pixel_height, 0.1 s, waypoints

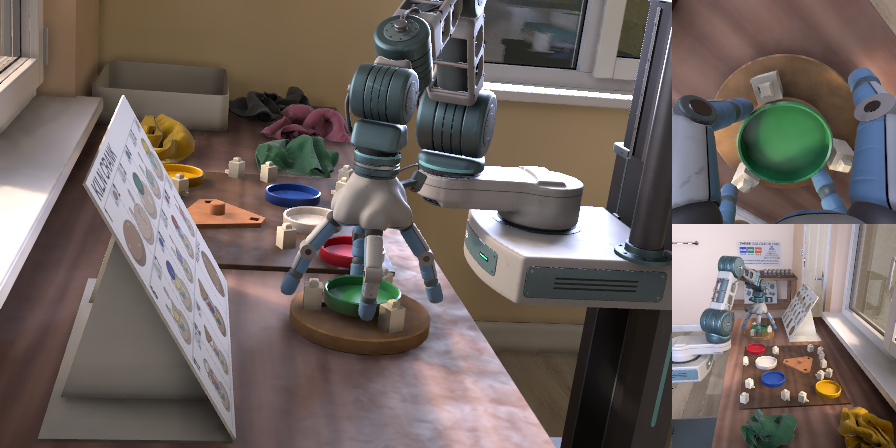R 78 459 1151, 0 100 0, 7 0 -100, 97, tips 0 -57 157, 98 0 156, 0 59 158, -97 0 156. Camera 509, 3 31 95, 100 -9 0

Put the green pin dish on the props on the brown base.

R362288051500500500492t500497501i504500498m500497501r496500498
